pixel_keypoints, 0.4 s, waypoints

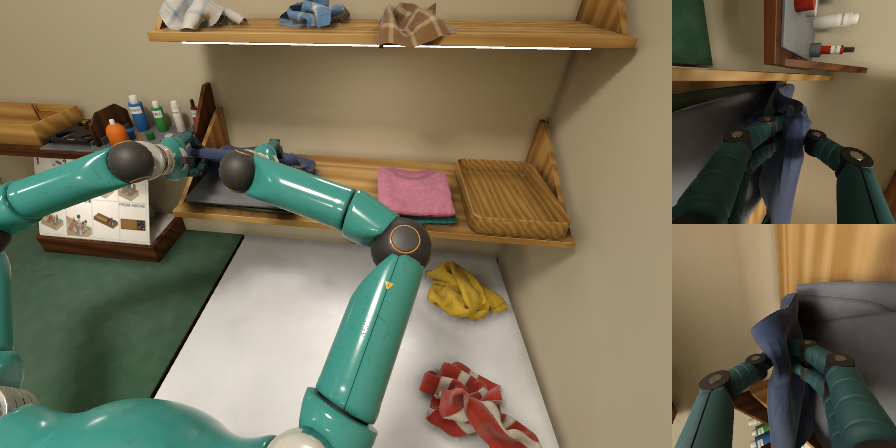R -134 -144 814, 13 -23 97, -5 97 24, 4, tips 0 -15 143, 12 5 145, -12 7 145. L -330 -163 830, 13 -23 97, 4 -97 -23, 3, tips 0 20 145, 12 1 146, -12 0 145. Base. Camera 1601, -1 -80 -60

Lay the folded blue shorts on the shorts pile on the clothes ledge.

R425429486441425494441435489t500523488i500483491m500481490 L331417488361416495361425490t500473487i500520488m500518489 B500500500
